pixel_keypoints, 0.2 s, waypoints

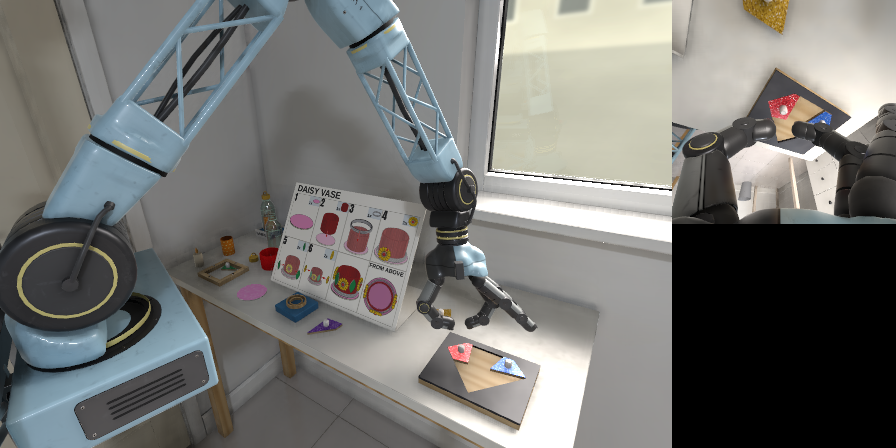R 251 207 746, 13 98 15, 98 -11 -17, 19, tips 0 -22 158, 30 121 160, 0 20 160, -30 122 160. Camera 1326, -6 -92 -38

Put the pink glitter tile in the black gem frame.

R605527494606610512622606512t500501500i500503497m500499500r500503498
